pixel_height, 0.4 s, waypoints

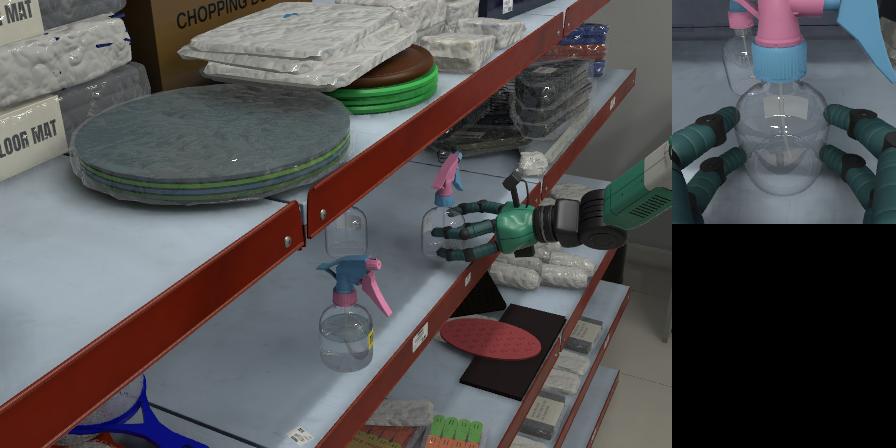R 170 623 1215, -88 26 40, 42 0 91, 63, tips 18 -41 146, 18 38 146, -18 37 146, -18 -40 146. Camera 666, -2 44 90, 100 3 0

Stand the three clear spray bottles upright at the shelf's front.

R449231044500500500520t500489500i500513500m500515500r500489500
